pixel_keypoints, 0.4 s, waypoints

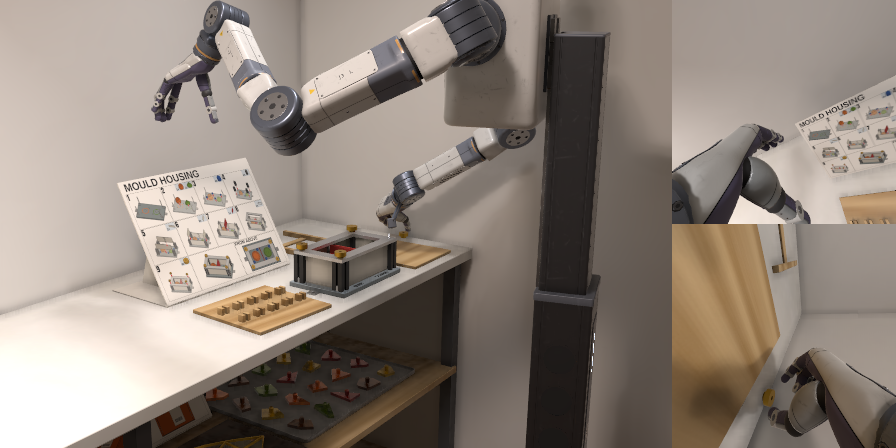R 179 6 2512, 41 54 74, -82 -14 56, 25, tips 15 19 124, 15 74 126, 6 43 75, -10 40 66, -21 39 59. L -308 -226 1852, 0 97 25, 92 10 -39, 96, tips 15 12 123, 21 -106 124, 4 -106 125, -13 -107 122, -28 -104 102. Base. Camera 666, 0 -97 -25

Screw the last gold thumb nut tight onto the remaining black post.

R550477510571513511560510509t500505500i500495500m500500500r500500500l500500500 L352252500 B500500500
